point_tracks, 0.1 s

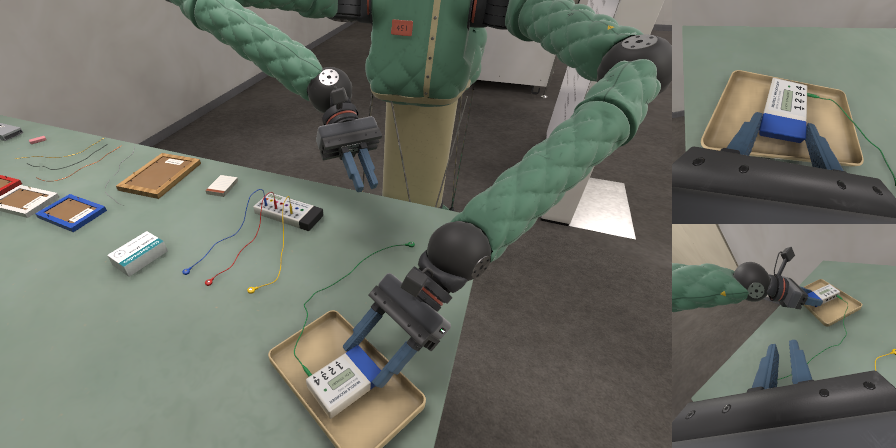R 53 -75 719, 31 90 -31, -94 24 -24, 17. L 44 200 582, -64 77 1, -58 -49 65, 59. Camera 1352, -3 -78 -62
0: (343.3, 126.8, 0.757)
1: (373.8, 179.4, 0.724)
2: (355.1, 183.8, 0.715)
10: (418.4, 296.9, 0.581)
11: (349.0, 341.2, 0.608)
12: (383.3, 380.2, 0.556)

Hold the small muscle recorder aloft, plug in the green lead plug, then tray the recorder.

0: (343.4, 126.6, 0.757)
1: (373.9, 179.1, 0.724)
2: (355.2, 183.5, 0.715)
10: (418.0, 299.9, 0.586)
11: (351.8, 346.9, 0.607)
12: (379.7, 378.8, 0.565)
